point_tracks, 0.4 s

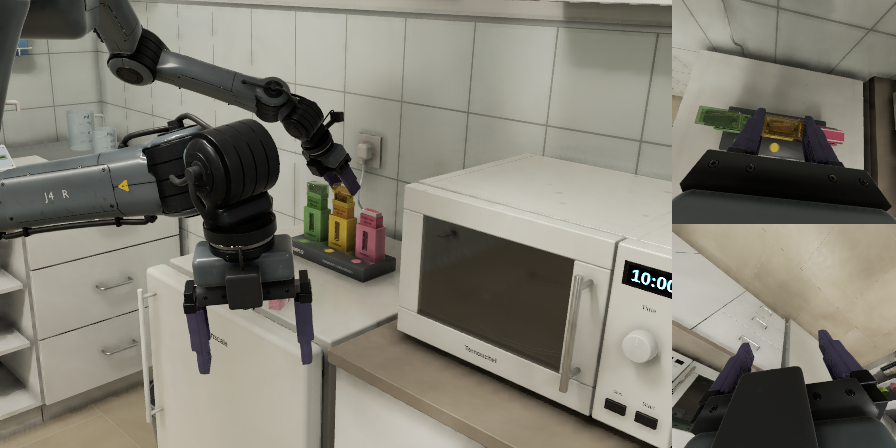R -84 133 743, 6 91 40, -99 9 -6, 94. L 19 -89 1634, 43 63 65, 69 24 -68, 51. Base. Camera 615, 2 -95 -31
0: (241.8, 247.5, 0.695)
1: (309.0, 346.2, 0.746)
2: (199.2, 356.7, 0.740)
10: (320.4, 147.7, 1.555)
11: (354.5, 187.4, 1.609)
12: (332.8, 181.0, 1.658)
base: (0.000, 0.000, 0.000)

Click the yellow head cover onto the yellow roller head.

10: (320.3, 148.9, 1.557)
11: (352.7, 188.0, 1.615)
12: (334.3, 182.6, 1.655)
